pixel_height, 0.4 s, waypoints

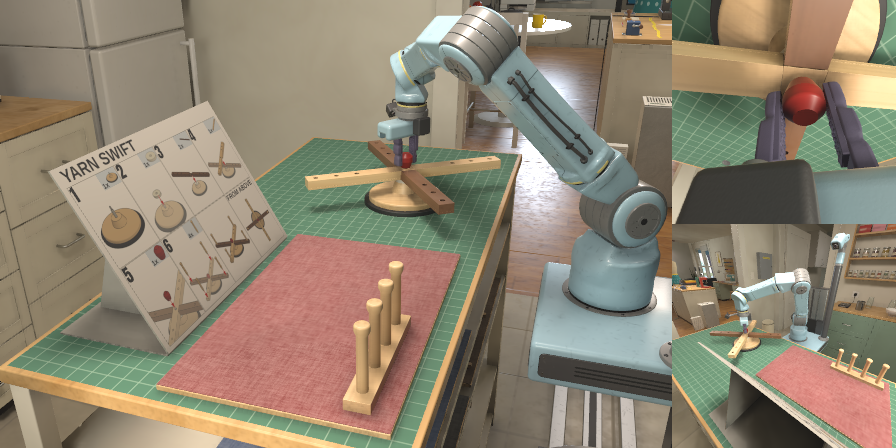R 152 451 1389, 0 100 0, -82 0 -57, 28. Base. Camera 551, -1 40 92, 100 2 0

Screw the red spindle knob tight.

R410156100500500500515 B500500500
